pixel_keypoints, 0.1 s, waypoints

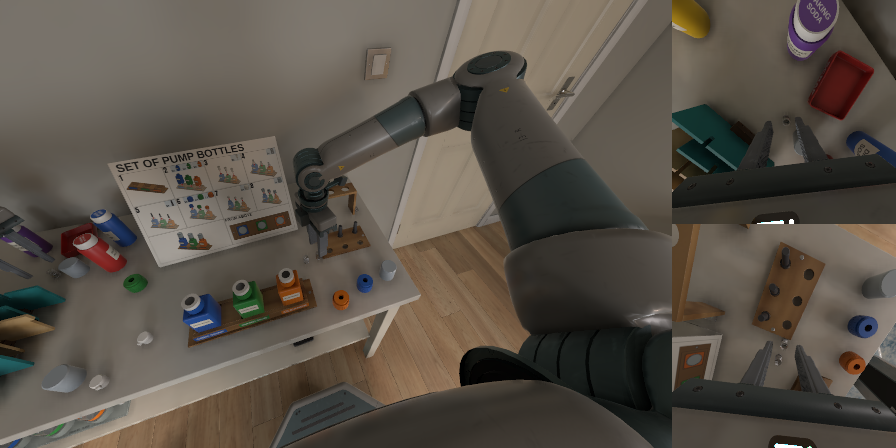R -53 64 651, -1 67 74, 55 62 -56, 42. L -804 112 600, 0 68 74, 29 -70 65, 42. Base. Camera 1383, 1 -67 -74

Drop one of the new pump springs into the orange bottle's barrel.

R479500534476530529486551530 L151519500214547500187576500 B500500500
